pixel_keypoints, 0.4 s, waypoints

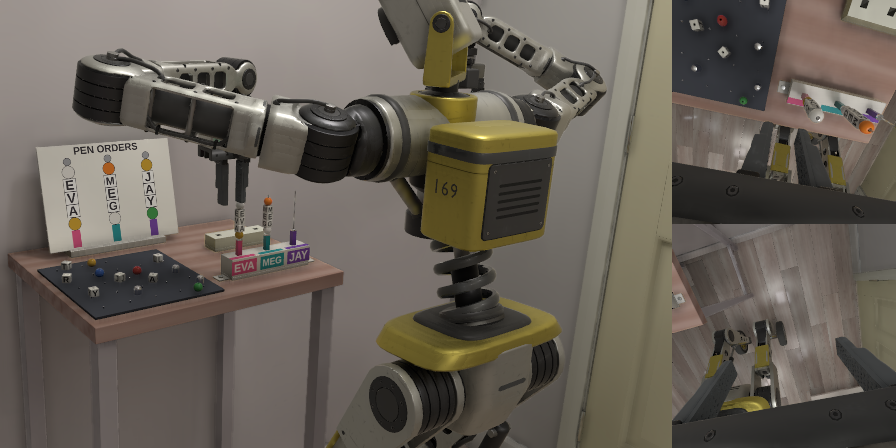R 232 -200 1549, -6 96 28, 79 -13 60, 110. L -183 -48 1357, -6 96 29, 77 -14 62, 25. Base. Camera 501, 6 -96 -28

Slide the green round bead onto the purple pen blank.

R620259500591352500636348500 L364461478374559478352565477 B500500500
